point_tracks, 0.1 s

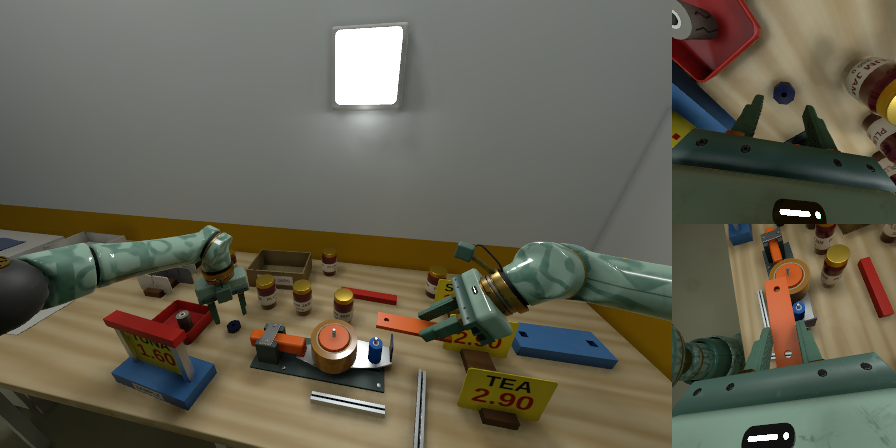R 166 183 426, -68 57 47, 26 -41 87, 33. L -279 238 618, 1 91 42, 88 -21 43, 55. Base. Camera 1357, 0 -91 -42
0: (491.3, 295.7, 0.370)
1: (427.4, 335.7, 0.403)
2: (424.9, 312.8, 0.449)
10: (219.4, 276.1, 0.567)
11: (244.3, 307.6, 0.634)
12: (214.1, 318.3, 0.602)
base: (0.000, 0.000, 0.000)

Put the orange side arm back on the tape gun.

0: (454.0, 290.8, 0.400)
1: (397.7, 322.1, 0.446)
2: (397.7, 313.9, 0.464)
10: (219.4, 275.9, 0.568)
11: (244.1, 311.4, 0.622)
12: (215.0, 313.8, 0.616)
